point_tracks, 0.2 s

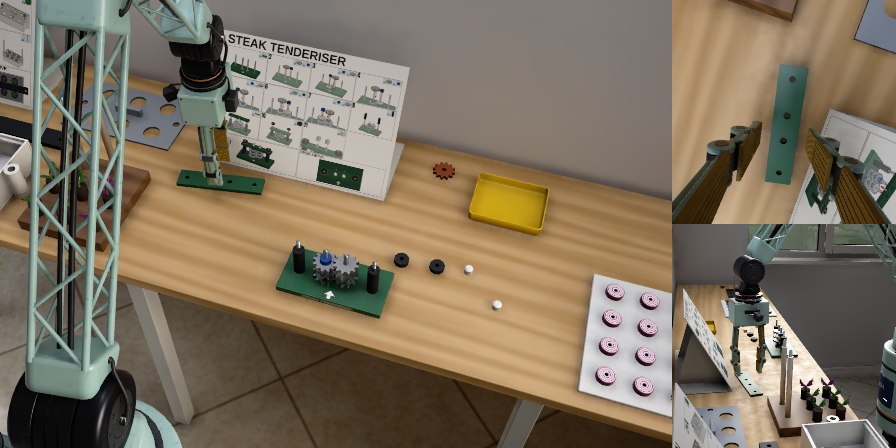R -260 -133 1660, 0 65 76, 14 -76 64, 64. Base. Camera 1265, 1 -64 -77
0: (210.6, 122.4, 1.568)
1: (212.8, 176.5, 1.633)
2: (222.0, 149.8, 1.687)
base: (0.000, 0.000, 0.000)

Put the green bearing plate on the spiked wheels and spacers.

0: (210.6, 124.5, 1.572)
1: (212.6, 178.0, 1.638)
2: (221.6, 151.0, 1.691)
